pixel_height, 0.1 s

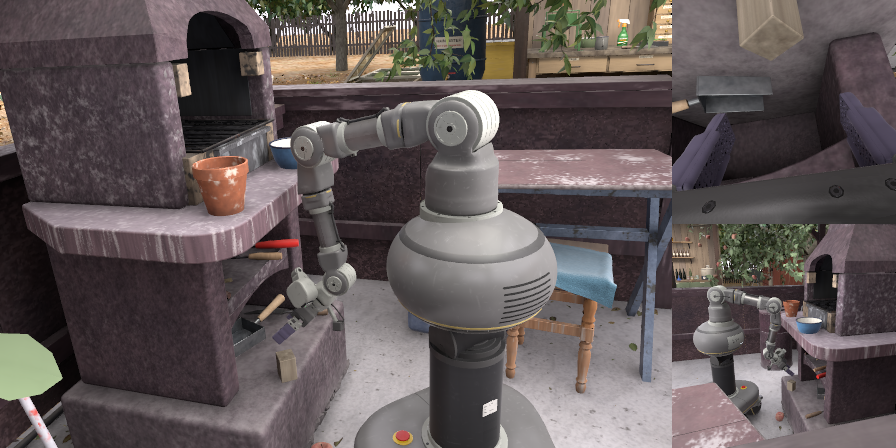R -177 760 1274, -68 71 20, -28 0 -96, 94. Camera 918, -2 35 94, 100 6 0

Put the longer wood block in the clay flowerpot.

R293336125500489499501
